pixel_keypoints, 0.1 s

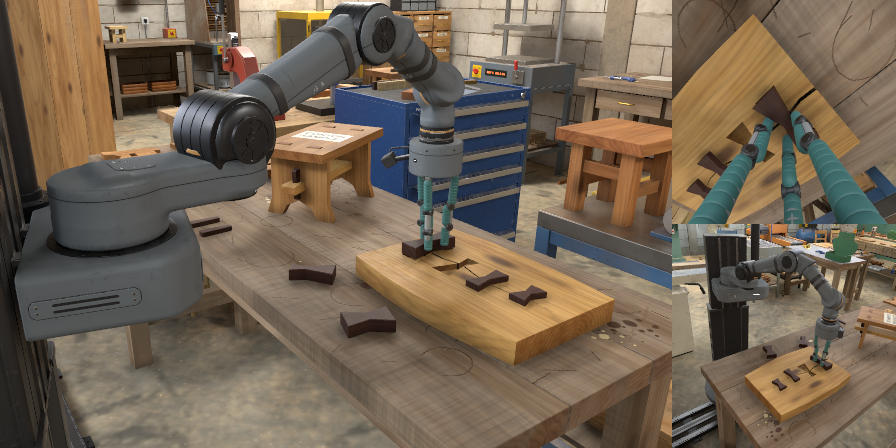R 191 30 1245, 2 94 35, -55 -28 79, 33. Base. Camera 534, 0 -94 -35

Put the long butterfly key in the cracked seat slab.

R597438502602530505587520499
